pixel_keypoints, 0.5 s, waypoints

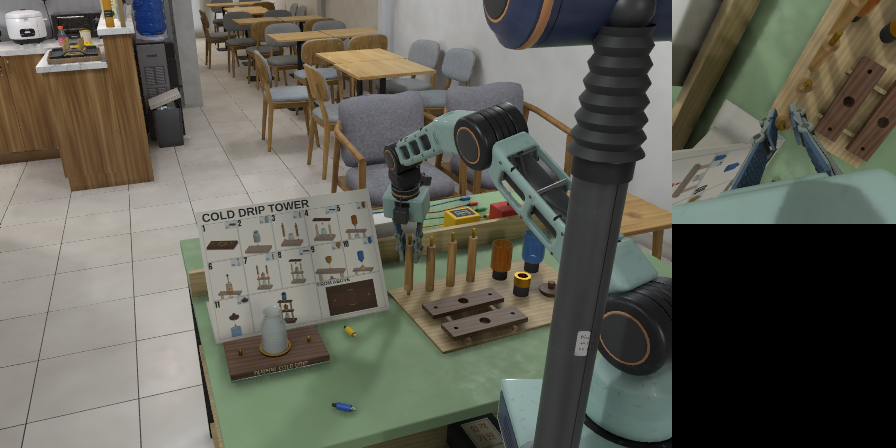R 180 70 1473, 13 78 61, 91 15 -38, 21. Base. Camera 805, -2 -91 -41

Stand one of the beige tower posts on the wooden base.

R563425463559487464571490466 B500500500
